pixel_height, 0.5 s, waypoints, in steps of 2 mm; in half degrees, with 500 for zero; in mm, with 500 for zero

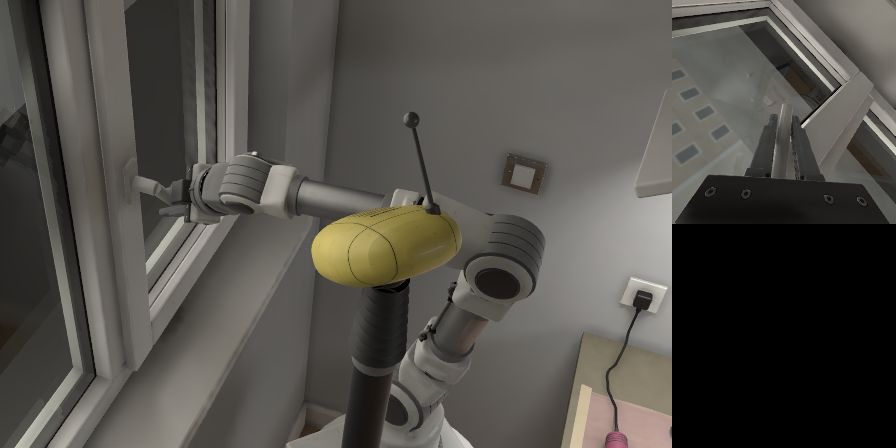R -182 938 1053, -53 65 55, 2 65 -76, 18. Camera 2377, 5 67 74, 100 -8 0

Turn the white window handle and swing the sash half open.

R175167742548500484482
